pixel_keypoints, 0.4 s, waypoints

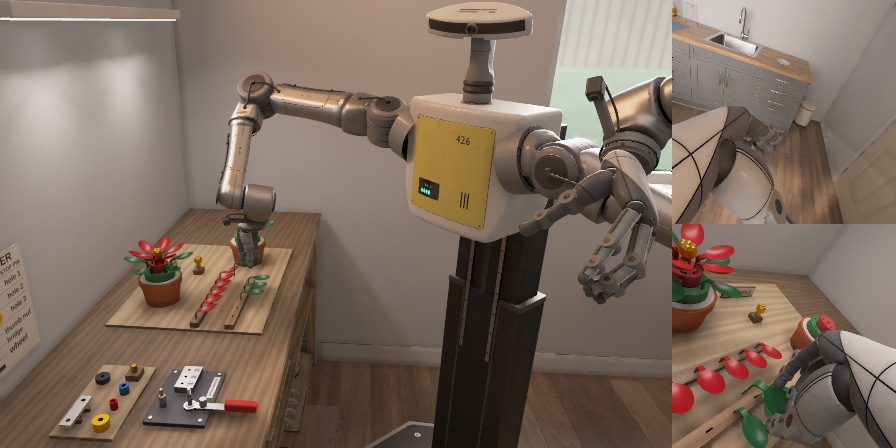R -247 101 1453, -1 94 34, -37 -32 87, 16, tips 15 31 135, 26 77 136, 6 48 125, -12 67 132. L 253 28 591, -78 62 12, -25 -48 84, 104, tips 9 10 133, 25 -112 135, 6 -113 135, -11 -113 131. Base. Camera 785, 2 -93 -37

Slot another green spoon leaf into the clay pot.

R407457553413516559408513546t501506499i500497500m500500500r500498499 L807436501688496501755580501 B500500500
